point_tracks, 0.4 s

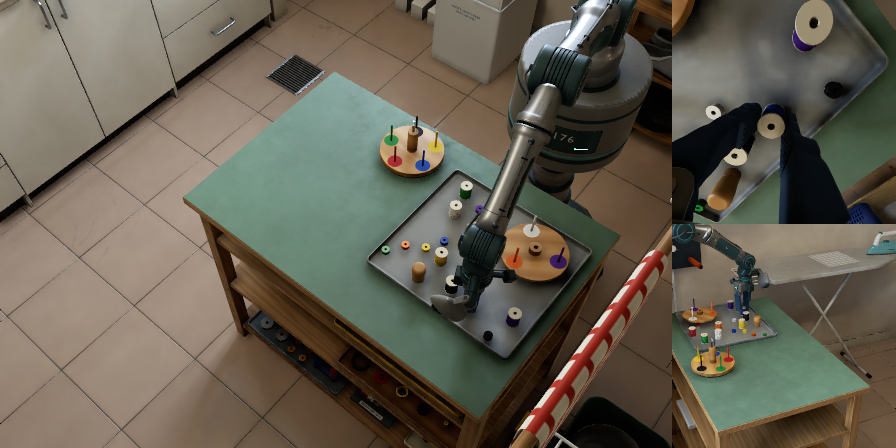R 308 187 1662, 4 57 82, -31 79 -53, 29. Base. Camera 2331, -4 -58 -81
0: (474.7, 277.6, 1.564)
1: (471.0, 295.2, 1.675)
2: (466.5, 313.3, 1.649)
base: (0.000, 0.000, 0.000)

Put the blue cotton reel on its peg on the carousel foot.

0: (473.2, 248.9, 1.535)
1: (469.1, 270.5, 1.644)
2: (465.4, 284.9, 1.623)
